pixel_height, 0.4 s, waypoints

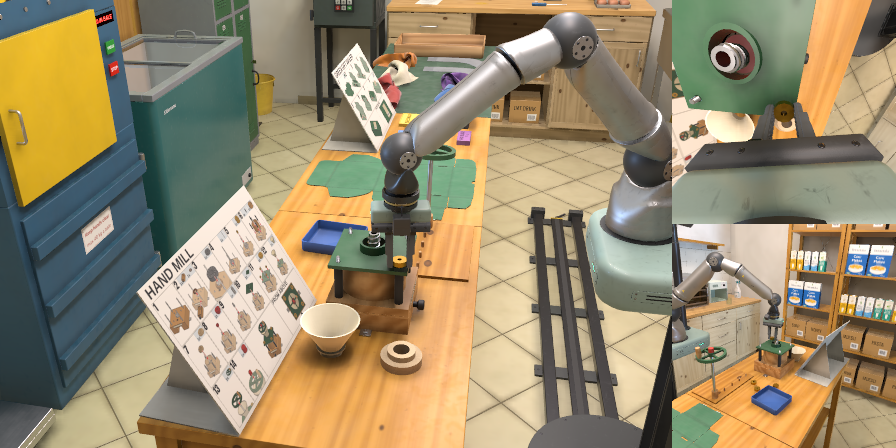R 110 689 1177, 0 100 0, 100 0 -2, 27. Base. Camera 851, -1 46 89, 100 2 0

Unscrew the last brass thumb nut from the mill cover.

R399259162500427500473 B500500500
